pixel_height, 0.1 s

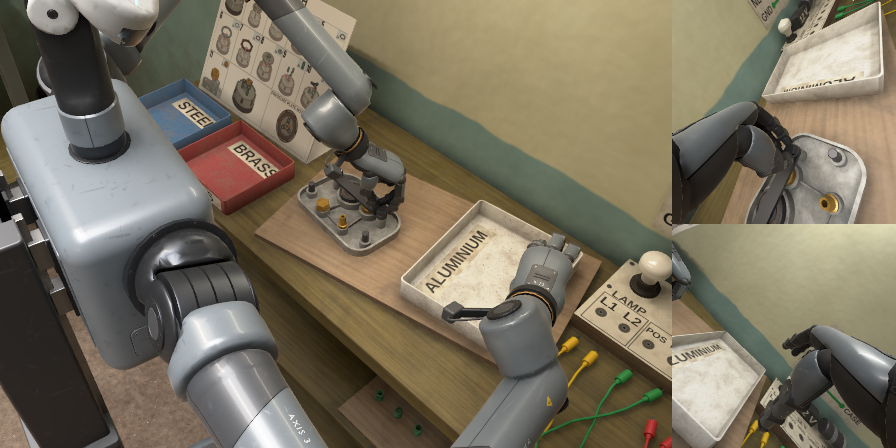R 307 774 633, 31 85 42, 37 -52 77, 96, tips 17 -13 122, 29 106 123, 6 107 125, -18 107 121. L 102 901 924, -1 100 1, -100 -1 -7, 2, tips 15 -36 123, 25 -62 125, 6 -48 122, -13 -41 58. Camera 969, 1 72 70, 100 -2 0

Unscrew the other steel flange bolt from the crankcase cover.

R536282196t500500500i500500500m500500500r500500500 L381204068500479500498t504490497i499510497m500500500r500499499
